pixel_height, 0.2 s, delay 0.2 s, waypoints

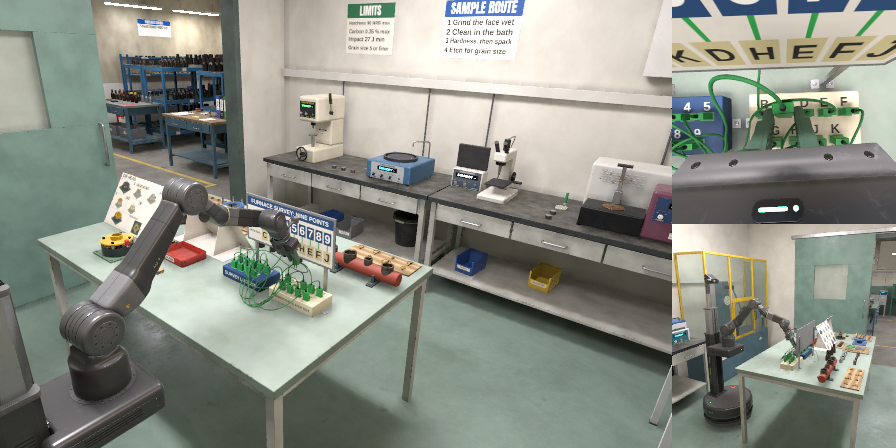R -139 774 1581, 31 87 38, 82 -4 -57, 24. Base. Camera 948, 1 36 93, 100 -4 0

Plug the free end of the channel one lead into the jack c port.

R293274103512505497476 B500500500
